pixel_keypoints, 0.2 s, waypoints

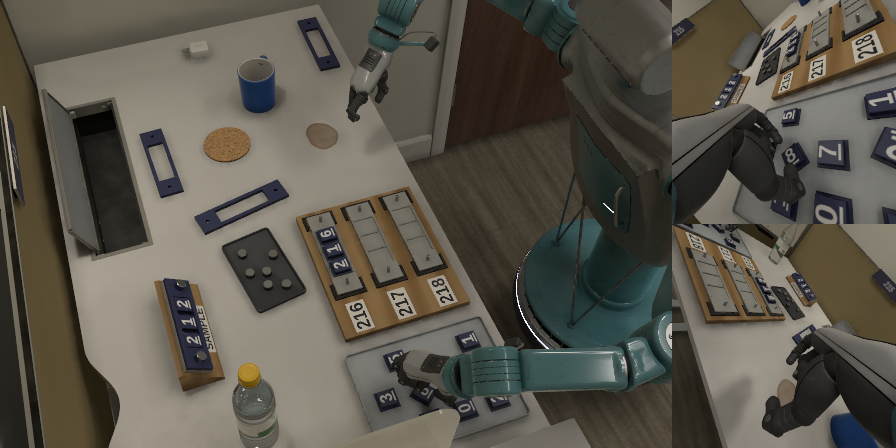R 64 -232 1622, 0 61 79, -65 60 -47, 35, tips 15 12 111, 15 82 112, 6 44 74. L 145 276 1317, 0 61 79, 85 41 -32, 22, tips 17 -21 106, 17 -72 107, 6 -44 74. Base. Camera 1228, 0 -62 -79

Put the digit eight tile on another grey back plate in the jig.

R532263500t500500500i500500500m500500500 L592697504595756504575741503t499500500i500500500m500500499
